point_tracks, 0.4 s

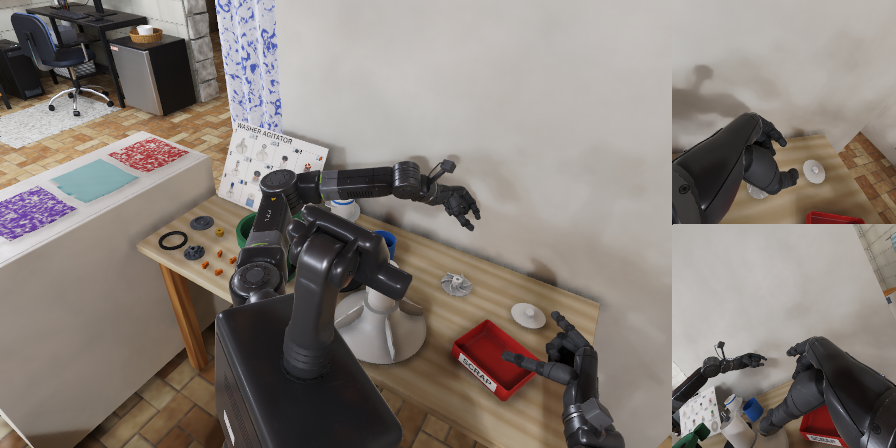R 338 192 721, -47 -37 80, 82 -52 24, 72, tips 15 -12 123, 15 106 124, 6 44 74, -10 40 67, -21 39 60. L 350 -9 1077, 62 78 10, -53 50 -68, 23, tips 15 -20 124, 15 -73 125, 6 -44 74, -10 -40 66, -22 -39 60. Base. Camera 928, 2 -80 -61
0: (602.2, 382.6, 0.625)
1: (513.9, 351.6, 0.710)
2: (551.9, 319.9, 0.732)
3: (0.015, -0.012, 0.123)
4: (0.015, 0.106, 0.124)
5: (0.006, 0.044, 0.074)
6: (-0.010, 0.040, 0.067)
7: (-0.021, 0.039, 0.060)
10: (444.5, 182.2, 1.066)
11: (469.6, 223.8, 1.063)
12: (474.9, 215.3, 1.092)
13: (0.015, -0.020, 0.124)
14: (0.015, -0.073, 0.125)
15: (0.006, -0.044, 0.074)
16: (-0.010, -0.040, 0.066)
17: (-0.022, -0.039, 0.060)
base: (0.000, 0.000, 0.000)

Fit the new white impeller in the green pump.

0: (602.0, 382.9, 0.624)
1: (513.7, 351.9, 0.709)
2: (551.6, 320.2, 0.731)
4: (0.016, 0.106, 0.124)
6: (-0.010, 0.040, 0.066)
10: (444.1, 182.1, 1.065)
11: (469.4, 223.7, 1.062)
12: (474.7, 215.1, 1.091)
15: (0.006, -0.043, 0.074)
17: (-0.021, -0.039, 0.060)
base: (0.025, -0.019, -0.103)
